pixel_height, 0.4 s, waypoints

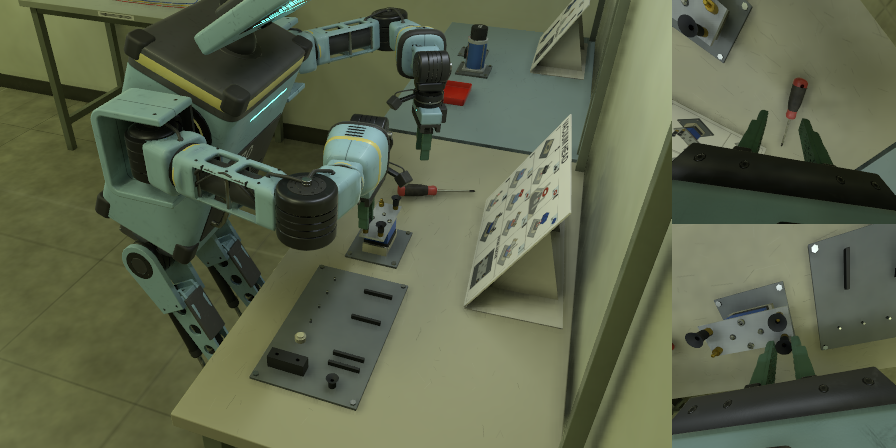R 70 750 1096, 1 100 4, -36 5 -93, 21. L 215 708 1333, -1 100 0, -8 0 100, 44. Base. Camera 856, 0 57 82, 100 -1 0

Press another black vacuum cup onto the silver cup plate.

R365218106500500500510 L421149147 B500500500
